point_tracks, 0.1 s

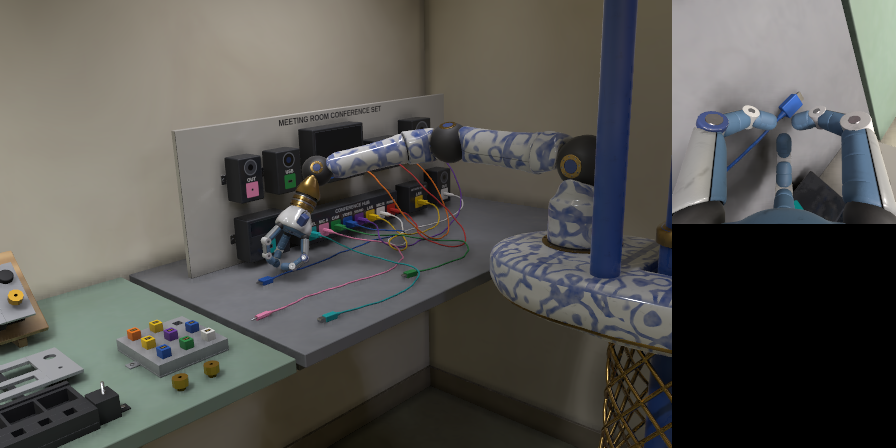R -141 101 1544, -38 91 -16, -90 -32 30, 20, tips 0 -18 133, 15 9 133, -16 9 133. Base. Camera 526, -5 -96 -26
0: (295.1, 219.4, 1.563)
1: (282.6, 268.6, 1.538)
2: (267.9, 262.8, 1.550)
3: (0.000, -0.018, 0.133)
4: (0.015, 0.009, 0.133)
5: (-0.016, 0.009, 0.133)
base: (0.000, 0.000, 0.000)

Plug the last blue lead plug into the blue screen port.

0: (293.2, 221.1, 1.561)
1: (281.0, 270.5, 1.536)
2: (266.1, 264.7, 1.547)
